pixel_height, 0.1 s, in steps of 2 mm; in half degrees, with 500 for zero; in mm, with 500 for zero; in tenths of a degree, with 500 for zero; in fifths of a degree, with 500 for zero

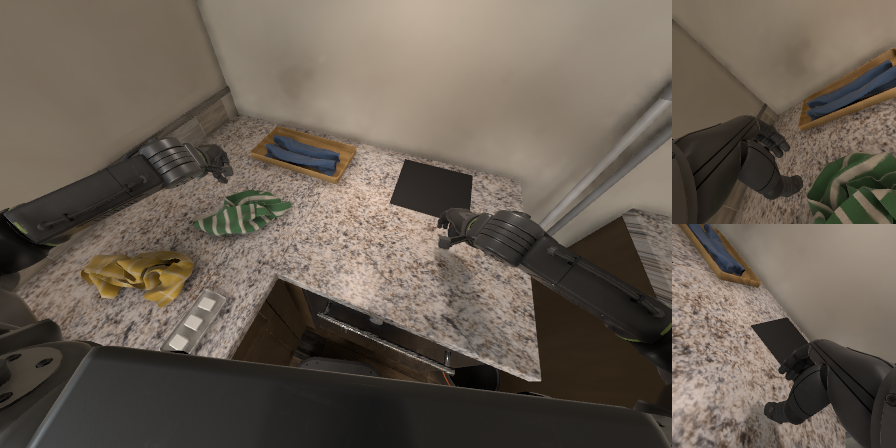R 266 465 300, 1 100 9, 10 -9 99, 39, tips 12 14 105, 18 66 105, 3 65 105, -10 66 102, -23 68 92. L -291 399 451, -4 96 26, 13 27 -96, 34, tips 13 -16 104, 18 -63 105, 4 -63 105, -11 -63 102, -23 -64 92. Base. Head 6 54. Camera 1482, 0 81 58, 100 0 0

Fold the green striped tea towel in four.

R443234509500500500501t500500500i500500500m500500500r500500500l500500500 L231184531514511501497t500497500i500502500m500501500r500500500l500500500 B500500500
